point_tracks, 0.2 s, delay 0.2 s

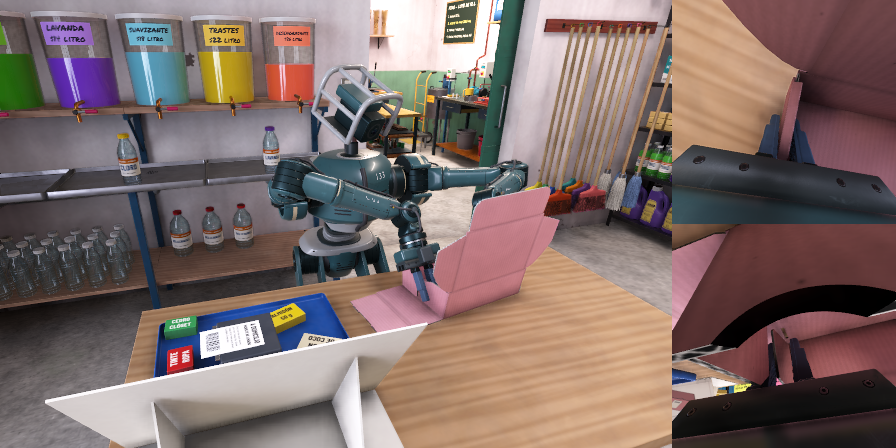R 229 174 959, 25 95 -20, 92 -17 37, 18. L 458 140 1055, 25 97 -1, -90 22 -38, 14. Base. Camera 1429, 0 -92 -40
0: (414.5, 247.0, 0.983)
1: (422.3, 296.0, 0.952)
2: (435.3, 292.3, 0.966)
10: (494.0, 231.7, 1.056)
11: (500.5, 276.7, 1.048)
12: (509.7, 273.2, 1.061)
base: (0.000, 0.000, 0.000)

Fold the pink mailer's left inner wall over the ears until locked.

0: (414.6, 247.3, 0.983)
1: (422.4, 296.3, 0.952)
2: (435.3, 292.6, 0.966)
10: (492.5, 240.9, 1.066)
11: (498.9, 285.5, 1.060)
12: (507.9, 281.9, 1.073)
